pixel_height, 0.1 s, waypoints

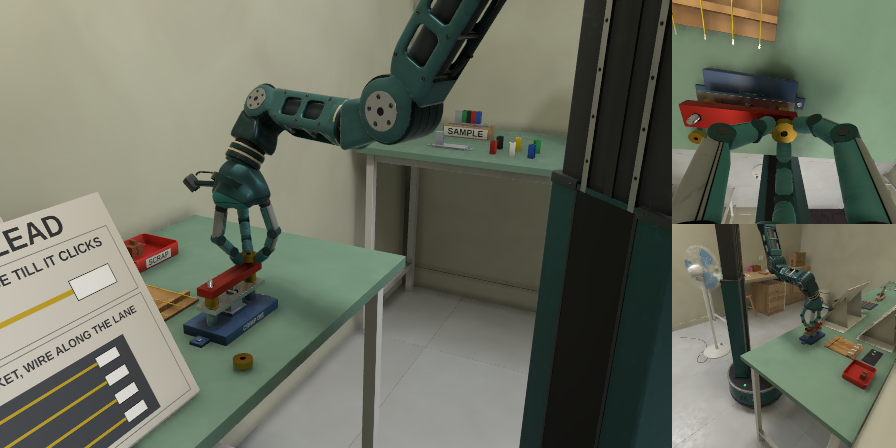R -145 411 999, 6 100 4, 75 -7 66, 23, tips 0 -20 152, 17 10 151, -18 10 152. Base. Camera 514, 0 34 94, 100 -1 0

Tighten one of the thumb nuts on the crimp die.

R247252103501580500485t500511495i489494495m512491493 B500500500
